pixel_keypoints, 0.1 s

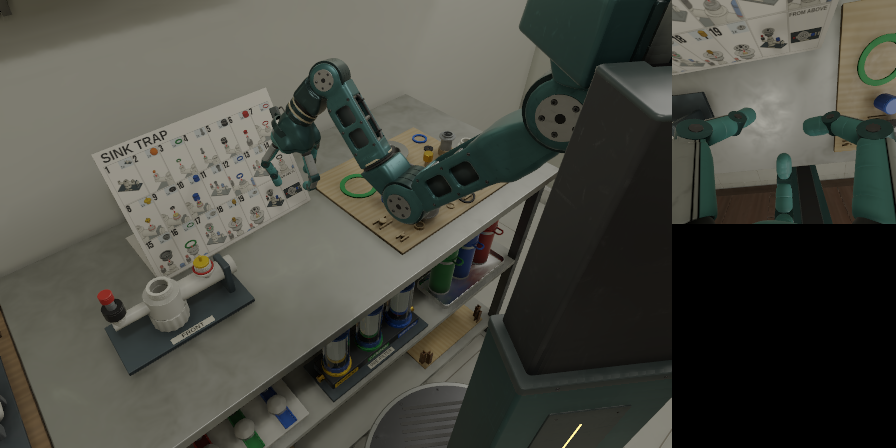R -79 -96 1012, 1 73 68, 100 -3 2, 57, tips 0 -46 152, 28 16 138, -28 16 139. Base. Camera 783, -2 -73 -68

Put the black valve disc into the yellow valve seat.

R478343526466415525494414523t500512487i496498498m505497497 B500500500
